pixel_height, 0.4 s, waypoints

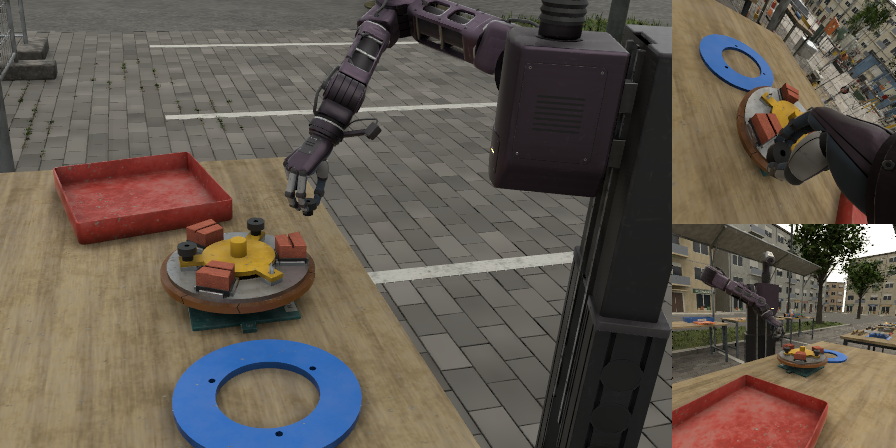R -29 503 1164, 0 100 -1, -68 -1 -74, 23, tips 13 20 104, 21 55 105, 6 57 105, -9 36 47, -18 35 42. Base. Camera 651, 2 42 91, 100 -4 0

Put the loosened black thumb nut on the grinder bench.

R326191134500500499485t503517495i498491497m500492497r500500500l500500500 B500500500
